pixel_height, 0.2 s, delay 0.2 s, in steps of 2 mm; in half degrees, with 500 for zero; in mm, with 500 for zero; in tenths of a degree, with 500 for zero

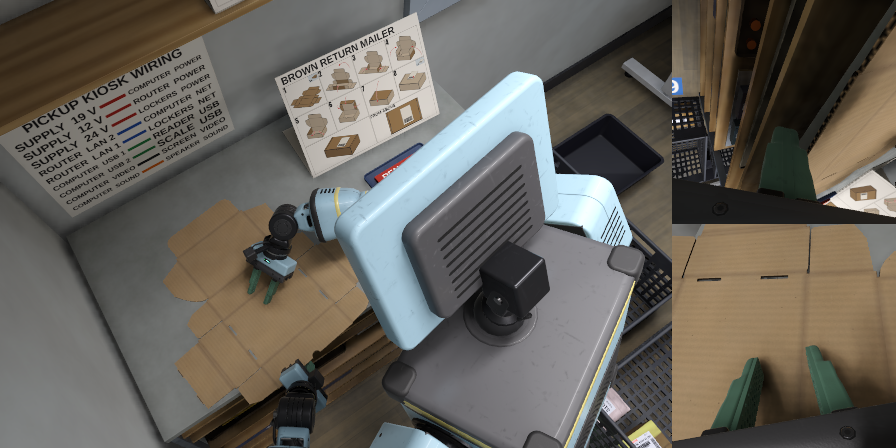R -272 1315 515, -39 72 -57, -83 0 56, 40. L -147 1341 336, 3 76 65, -56 -53 64, 0. Base. Camera 2134, -6 88 47, 100 6 0

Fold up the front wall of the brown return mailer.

R260293405501500499500 L298352422497498501501 B500500500
